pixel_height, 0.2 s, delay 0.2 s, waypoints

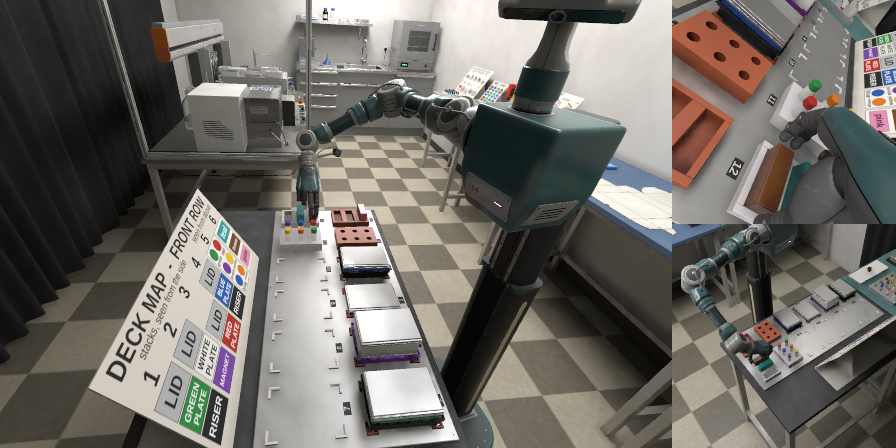R -51 559 948, 0 100 0, 11 0 -99, 79, tips 15 0 124, 24 94 125, 6 94 125, -10 41 66, -21 40 59. Base. Camera 613, 3 55 84, 100 -5 0

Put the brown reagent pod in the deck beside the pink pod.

R312208047500500500487t500507500i500494500m500495500r500500500l500500500 B500499500
